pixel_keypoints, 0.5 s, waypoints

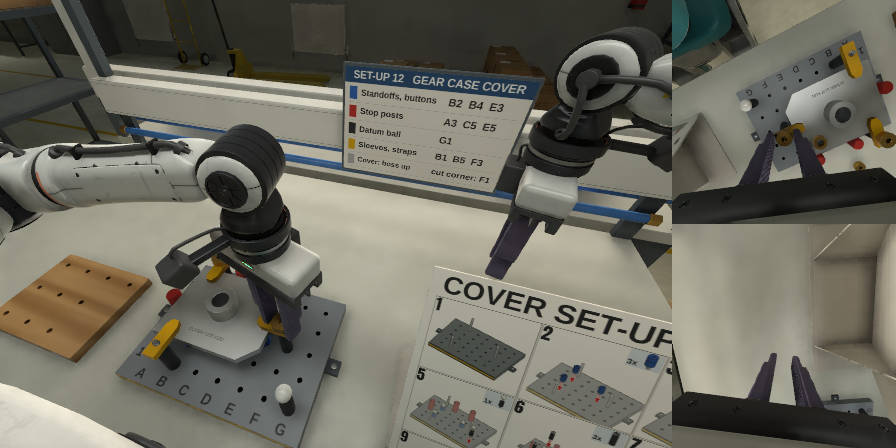R 241 55 435, 0 74 67, -51 58 -64, 27. L -81 143 431, 0 74 67, -82 -39 43, 35. Base. Camera 501, 0 -74 -67

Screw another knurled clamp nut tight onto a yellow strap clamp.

R698457500663538500658570499 L432566498427657447462629552 B500500500
